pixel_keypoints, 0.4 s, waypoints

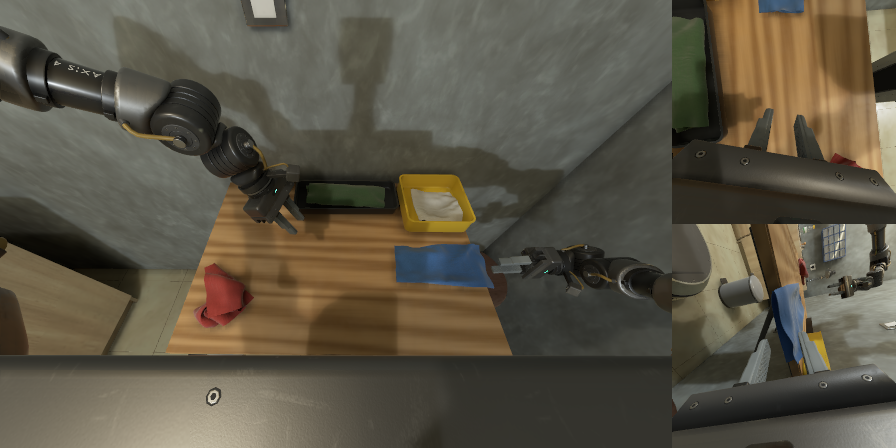R 469 119 654, -98 9 15, -17 -57 -80, 40. L -98 -3 547, 42 59 69, -32 81 -49, 30. Base. Head 0 55. Camera 602, 0 -57 -82

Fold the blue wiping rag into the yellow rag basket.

R691559512641568507651553495 L426445500 B500500500
